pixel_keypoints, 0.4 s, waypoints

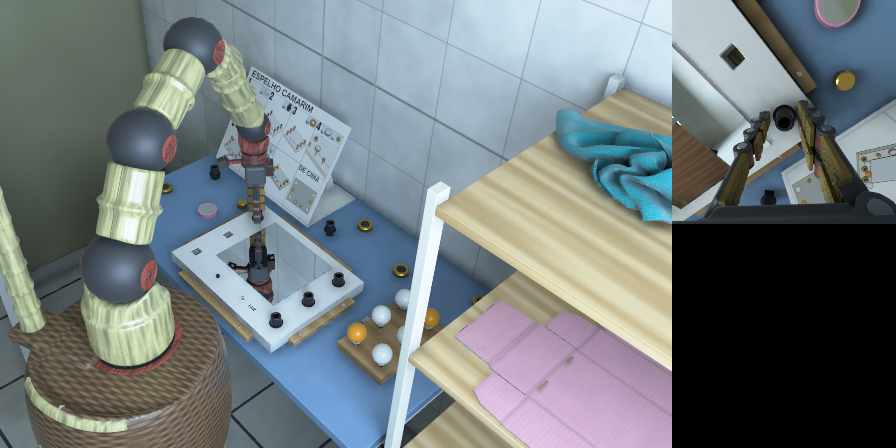R -213 -36 1915, -4 74 67, -11 -67 74, 38. Base. Camera 1307, 5 -75 -66

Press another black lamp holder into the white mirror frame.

R426410493432475492423452494 B500500500
